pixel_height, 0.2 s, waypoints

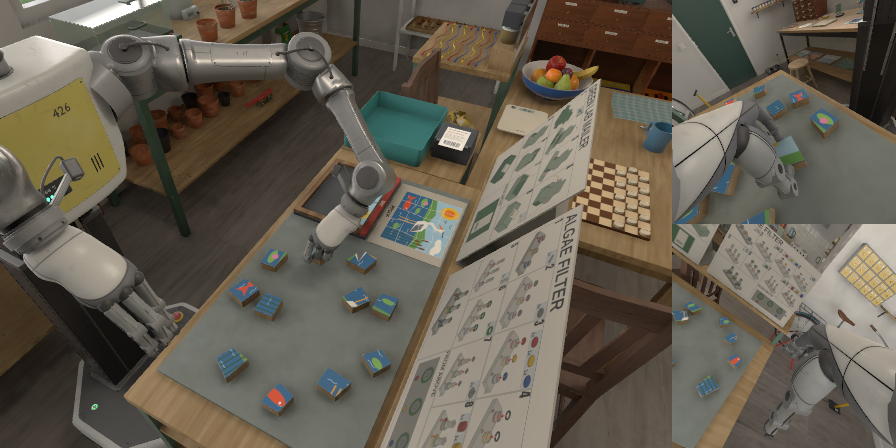R -271 492 321, 0 100 0, 89 0 -46, 104, tips 9 -10 133, 25 112 135, 7 113 135, -11 113 131. L -37 768 676, -21 96 16, 60 0 80, 24, tips 15 -23 122, 17 -77 123, 7 -48 68, -11 -46 61. Base. Camera 835, 1 70 71, 100 -1 0

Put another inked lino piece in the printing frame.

R132313342 L319245074500485500485t501488498i501512497m500500500r500500500 B500500500
